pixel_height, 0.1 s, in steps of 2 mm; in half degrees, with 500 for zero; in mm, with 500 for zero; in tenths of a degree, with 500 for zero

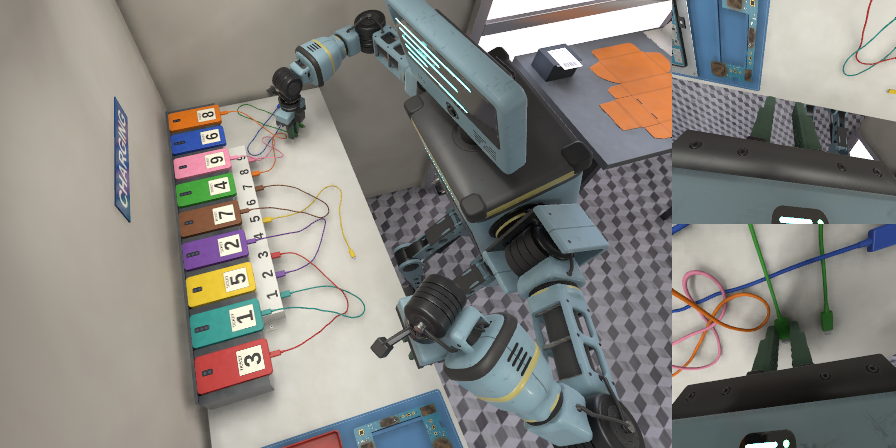R -147 995 987, -1 100 0, 47 1 88, 16. L 144 765 202, -1 100 -2, -27 2 96, 23. Base. Camera 1857, 0 85 53, 100 0 0

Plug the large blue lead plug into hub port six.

R292133430499500500485 L410345546 B500500500
